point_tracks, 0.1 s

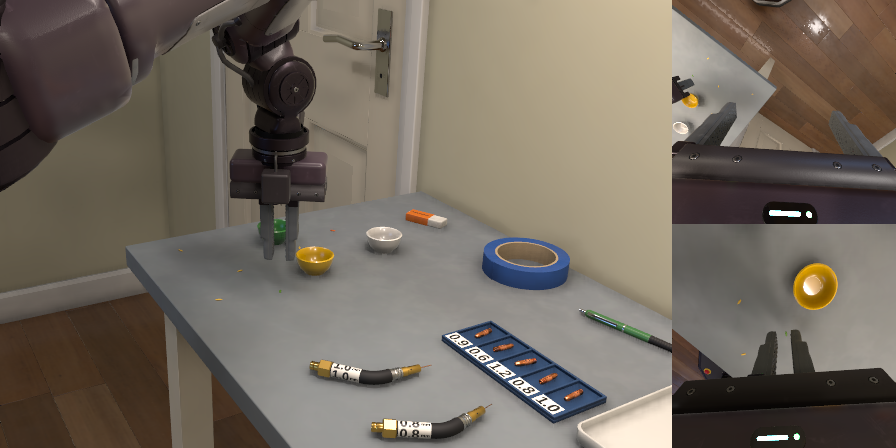R -69 30 976, -2 91 41, 100 4 -4, 15. L -328 -223 943, -3 93 38, -91 -18 38, 110. Camera 452, 3 -93 -38
0: (278.4, 155.1, 0.927)
1: (264.5, 246.7, 0.977)
2: (293.2, 248.0, 0.975)
10: (49.0, -71.9, 0.898)
11: (18.6, 30.5, 0.968)
12: (103.0, 40.8, 0.919)

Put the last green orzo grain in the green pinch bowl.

0: (280.0, 162.8, 0.926)
1: (264.8, 256.0, 0.970)
2: (293.7, 256.8, 0.971)
10: (49.2, -71.5, 0.899)
11: (18.9, 30.7, 0.969)
12: (103.2, 41.0, 0.919)
